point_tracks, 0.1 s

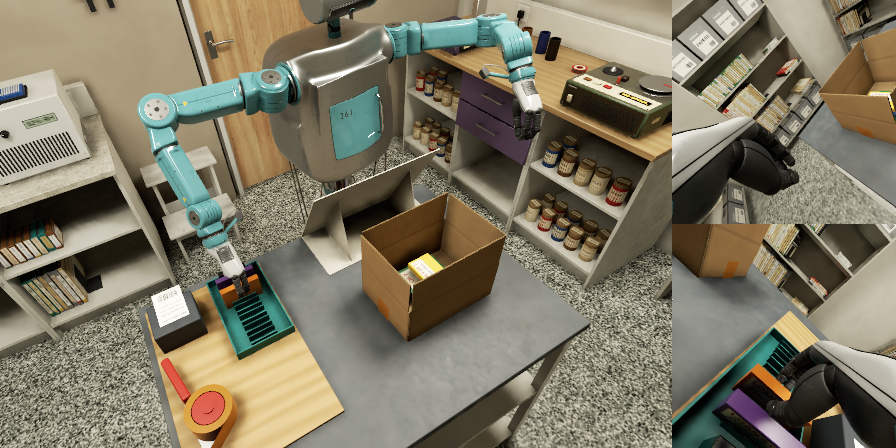R -262 169 1150, 7 72 69, 49 57 -66, 25, tips 15 27 124, 21 67 126, 4 68 125. L 501 -243 1129, 9 78 62, -25 -59 77, 6, tips 15 -36 124, 21 -57 125, 4 -57 125. Base. Camera 972, -7 -72 -69
0: (229.1, 255.1, 1.068)
1: (237.2, 279.0, 1.165)
2: (242.8, 289.9, 1.135)
3: (0.015, 0.027, 0.124)
4: (0.021, 0.067, 0.126)
5: (0.004, 0.068, 0.125)
10: (528.9, 89.9, 1.054)
11: (517.2, 131.1, 1.139)
12: (522.9, 135.2, 1.119)
13: (0.015, -0.036, 0.124)
14: (0.021, -0.057, 0.125)
15: (0.004, -0.057, 0.125)
base: (0.000, 0.000, 0.000)

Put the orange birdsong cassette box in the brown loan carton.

0: (229.2, 255.4, 1.070)
1: (237.1, 279.0, 1.168)
2: (242.8, 290.2, 1.138)
3: (0.015, 0.026, 0.125)
10: (528.9, 89.8, 1.054)
11: (517.2, 131.0, 1.139)
12: (522.9, 135.1, 1.119)
13: (0.015, -0.036, 0.125)
15: (0.004, -0.057, 0.126)
